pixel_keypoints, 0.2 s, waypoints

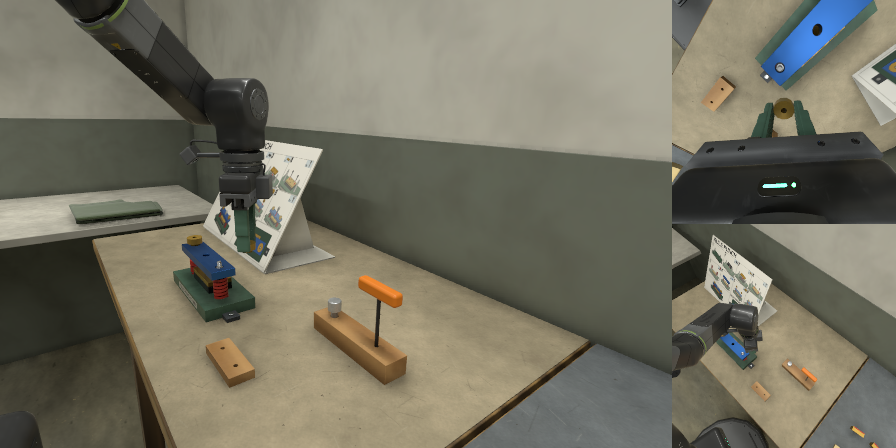R -153 29 658, -1 96 28, 3 -28 96, 28. Base. Camera 342, 2 -96 -28

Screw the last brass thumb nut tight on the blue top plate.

R384418500388525521388520479 B500500500
